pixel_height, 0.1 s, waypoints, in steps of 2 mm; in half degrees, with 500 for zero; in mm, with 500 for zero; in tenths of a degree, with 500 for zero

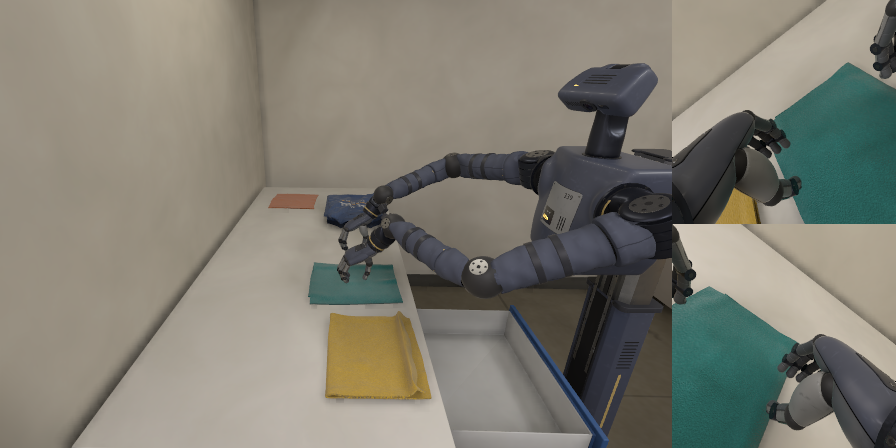R 69 602 1237, 1 99 -13, -100 0 -6, 40, tips 15 19 124, 21 74 125, 4 74 125, -12 74 122, -27 77 109. L 65 603 1046, 1 99 12, 99 0 -11, 40, tips 15 -20 124, 21 -74 125, 4 -75 125, -13 -75 121, -27 -77 109. Base. Camera 1487, 0 38 93, 100 0 0

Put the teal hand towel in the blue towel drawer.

R352256427501501499501t500500500i500500500m500500500r500500500l500500500 L354282427500500500500t500500500r500500500l500500500 B500500500
